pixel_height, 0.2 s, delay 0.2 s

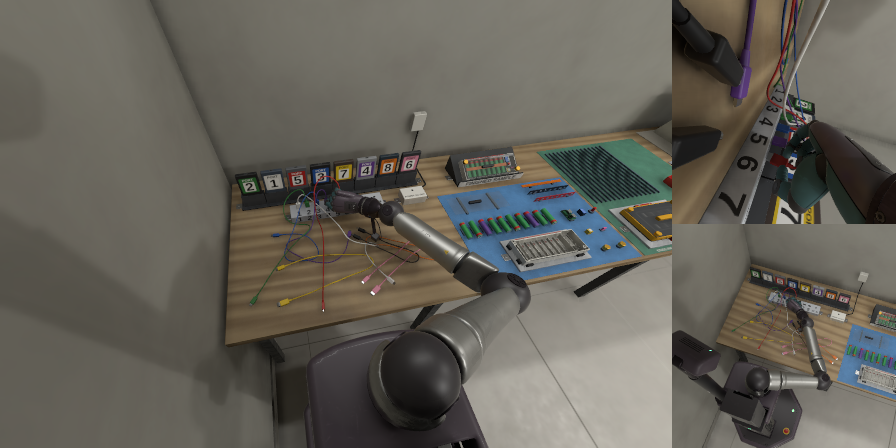R 0 703 666, -28 38 88, -96 -11 -26, 4, tips 18 33 107, 18 60 109, 6 45 63, -10 43 55, -22 43 50. Base. Camera 762, 0 79 61, 100 0 0

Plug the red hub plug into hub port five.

R334195057500500500496t502519489i504482489m500500500r500500501l501499501 B500500500
